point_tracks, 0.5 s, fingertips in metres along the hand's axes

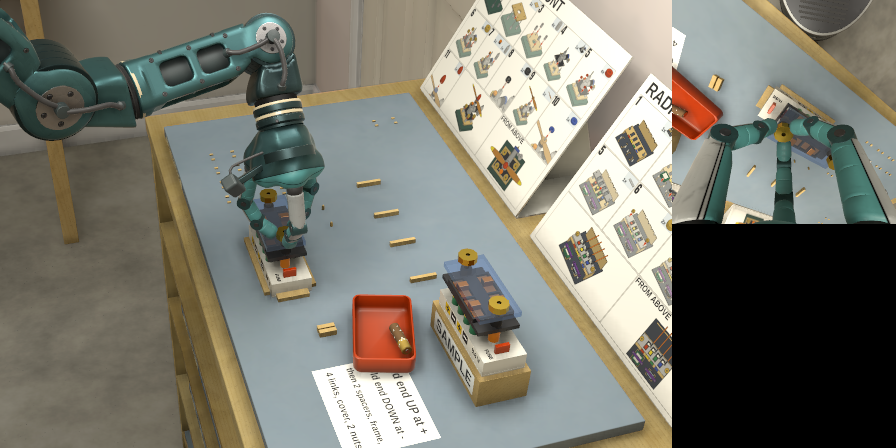R -67 8 1307, -2 79 61, -37 -57 73, 18, tips 0 -18 151, 15 8 150, -15 9 151. Base. Camera 1737, 2 -80 -61
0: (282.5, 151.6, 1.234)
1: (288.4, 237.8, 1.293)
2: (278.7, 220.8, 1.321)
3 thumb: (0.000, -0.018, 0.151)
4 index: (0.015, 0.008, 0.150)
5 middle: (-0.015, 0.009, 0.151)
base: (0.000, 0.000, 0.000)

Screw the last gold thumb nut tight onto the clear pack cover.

0: (284.1, 149.8, 1.233)
1: (282.8, 233.3, 1.296)
2: (286.9, 222.5, 1.315)
3 thumb: (0.000, -0.011, 0.148)
4 index: (0.007, 0.004, 0.147)
5 middle: (-0.007, 0.003, 0.146)
